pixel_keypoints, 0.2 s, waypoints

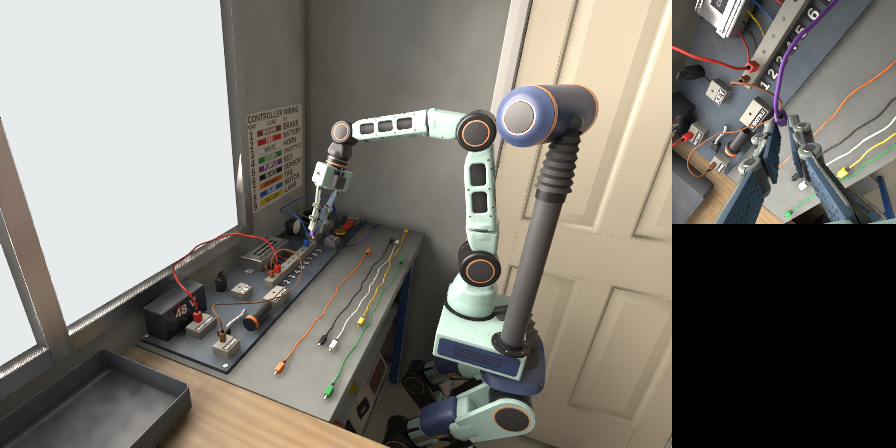R -57 3 1143, -31 93 21, 81 14 57, 12. Base. Camera 678, 3 -91 -40

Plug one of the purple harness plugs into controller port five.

R494455532476500558480498555 B500500500
